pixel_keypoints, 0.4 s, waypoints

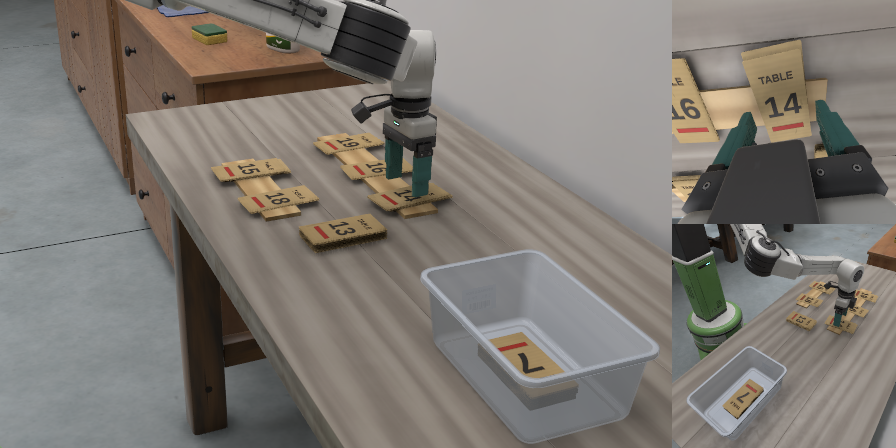R 123 -76 1649, -1 90 43, 46 39 -80, 76. Base. Camera 1498, 0 -90 -44

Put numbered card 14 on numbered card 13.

R573334502556418502585447502 B500500500
